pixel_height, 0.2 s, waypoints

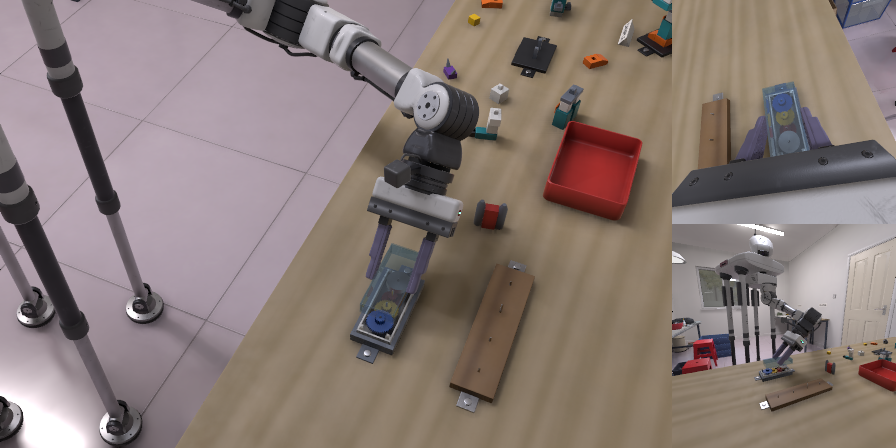R 79 771 595, -29 72 -63, -91 0 41, 46. Camera 835, 0 75 67, 100 -1 0

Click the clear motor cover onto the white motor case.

R392277061500499500490
